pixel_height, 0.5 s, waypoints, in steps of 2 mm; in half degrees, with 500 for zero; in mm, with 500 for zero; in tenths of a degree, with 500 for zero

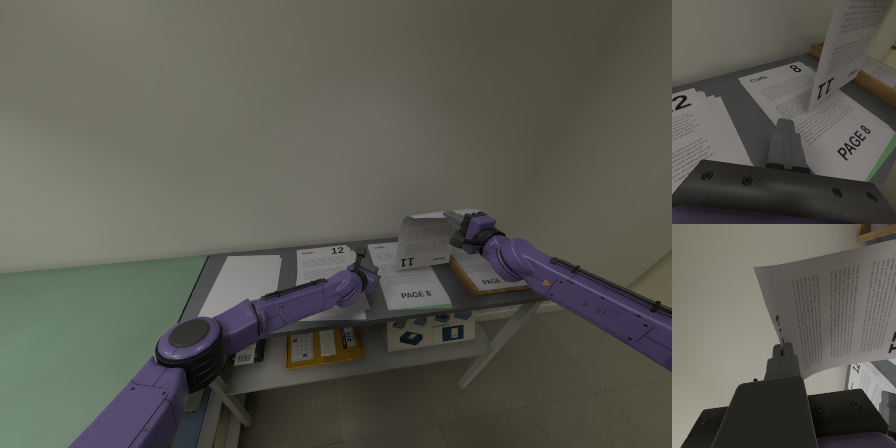R 327 364 533, -23 12 96, 3 99 -12, 2. L 130 579 520, 53 46 71, 80 1 -60, 0. Base. Camera 1510, 0 59 81, 100 0 0

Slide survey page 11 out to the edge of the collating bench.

R454280498500500500498 L373270466 B500500500
